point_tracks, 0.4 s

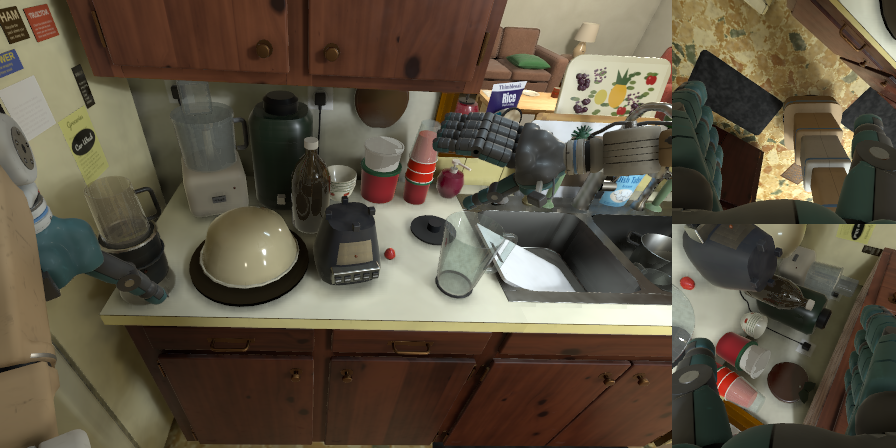R 263 -115 727, -78 0 62, -45 -70 -56, 156, tips 0 -96 181, 43 93 184, 14 93 184, -14 93 184, -43 93 184. L -362 141 507, -5 78 62, 79 -35 51, 156, tips 0 97 180, 43 -93 183, 14 -93 183, -14 -93 183, -43 -93 183. Camera 699, 5 -78 -62
0: (527.6, 161.0, 0.653)
1: (472.2, 198.9, 0.777)
2: (451.1, 131.5, 0.678)
3: (0.000, -0.096, 0.181)
4: (0.043, 0.093, 0.184)
5: (0.014, 0.093, 0.184)
6: (-0.014, 0.093, 0.184)
7: (-0.043, 0.093, 0.184)
10: (45.1, 261.2, 0.432)
11: (148.3, 292.9, 0.551)
12: (6.4, 354.1, 0.462)
13: (0.000, 0.097, 0.180)
14: (0.043, -0.093, 0.183)
15: (0.014, -0.093, 0.183)
16: (-0.014, -0.093, 0.183)
17: (-0.043, -0.093, 0.183)

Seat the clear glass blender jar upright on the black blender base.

0: (521.6, 159.3, 0.654)
1: (474.1, 203.7, 0.776)
2: (447.3, 131.0, 0.711)
10: (45.2, 261.1, 0.432)
11: (148.3, 292.8, 0.551)
12: (6.4, 354.0, 0.462)
